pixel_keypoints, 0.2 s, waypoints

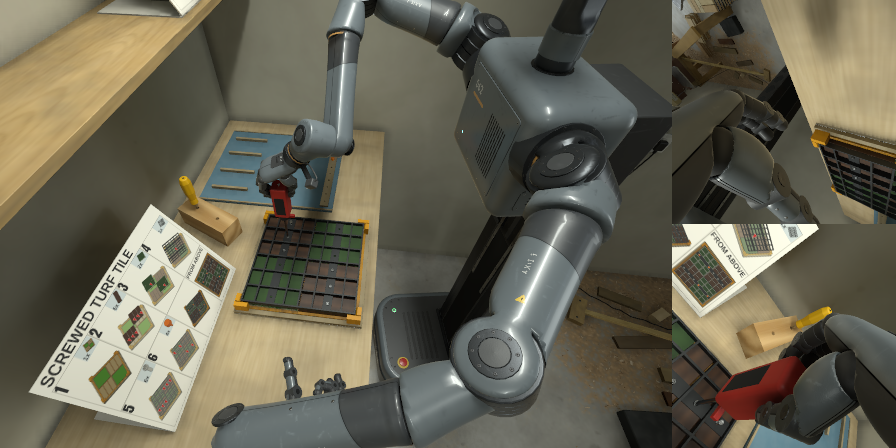R -148 -86 894, 2 41 91, -100 0 3, 35, tips 23 20 124, 26 72 125, 6 70 124, -14 43 57. L -47 289 654, -1 -60 80, -77 -51 -39, 94, tips 17 8 123, 29 -101 125, 6 -103 125, -13 -40 67. Base. Camera 1726, 0 -63 -77

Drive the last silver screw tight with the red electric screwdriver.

R435410498451449500436450496t507550476i498475492m500476489r500500500 L472825500450706499499737502t500500500i500500500m500500500r500500500
